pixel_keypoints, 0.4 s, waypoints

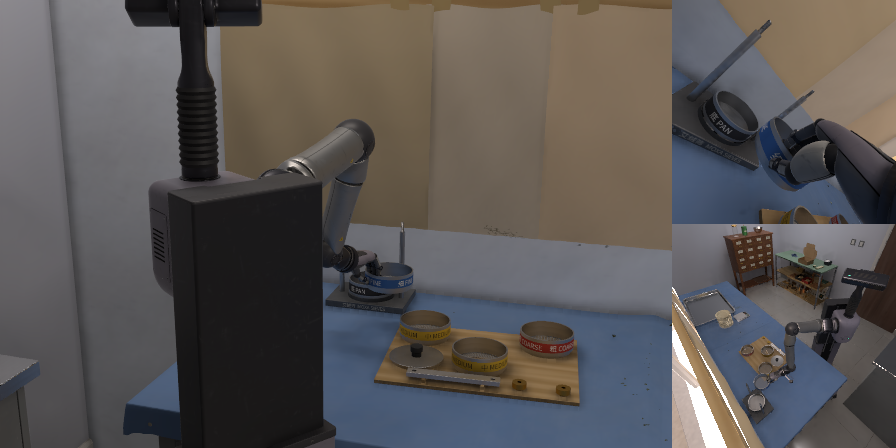R 79 137 2051, 29 76 58, 59 -62 52, 0, tips 13 34 103, 17 49 104, 3 43 104, -11 43 102. Base. Camera 800, 0 -96 -27

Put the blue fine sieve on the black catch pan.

R501511537511567537515559537t499515493i500492497m500497498r501496498 B501500501
